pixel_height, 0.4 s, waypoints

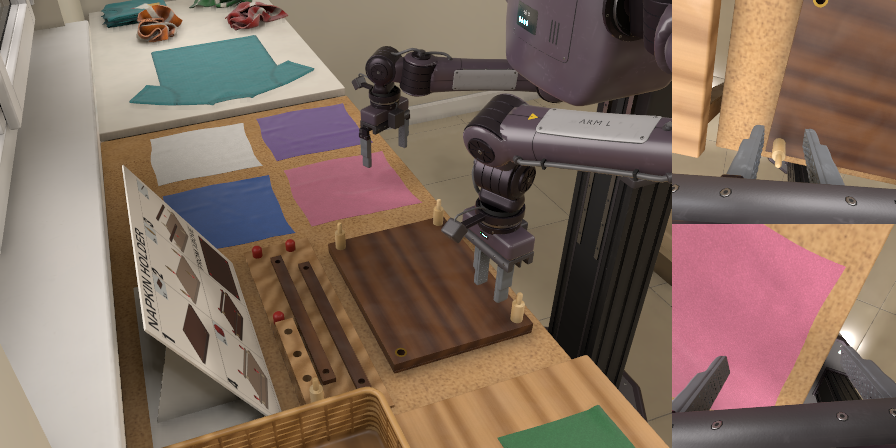R 75 752 1330, 0 100 0, 72 0 69, 110. L 206 687 780, 0 100 0, -47 0 88, 38. Base. Camera 814, -3 58 81, 100 5 0

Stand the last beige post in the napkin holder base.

R384151061500500500500 L411318122500504500500 B500500500
